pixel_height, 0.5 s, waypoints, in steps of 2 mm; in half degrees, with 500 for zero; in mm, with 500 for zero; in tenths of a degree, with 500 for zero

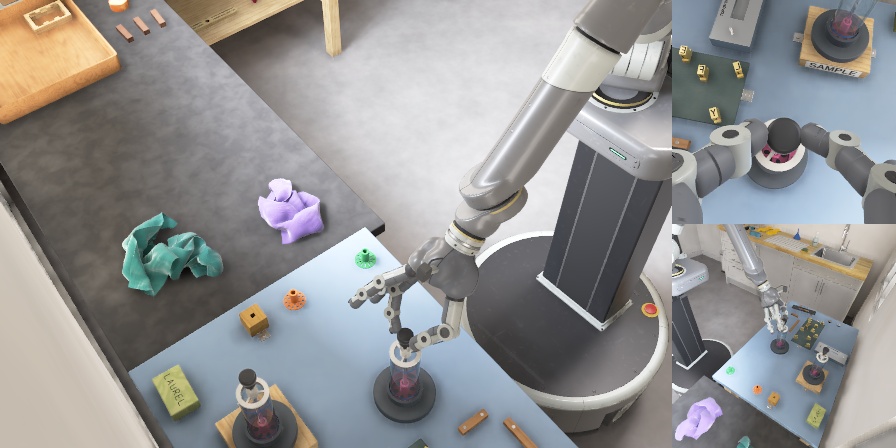R 54 1122 646, -48 76 -43, -69 -4 72, 23, tips 0 -24 175, 30 95 176, 0 22 178, -30 94 176. Base. Camera 2192, -5 79 62, 100 6 0

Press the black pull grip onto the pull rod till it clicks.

R408328538501500500513t500493500i500521488m500507500r500520489 B500500500
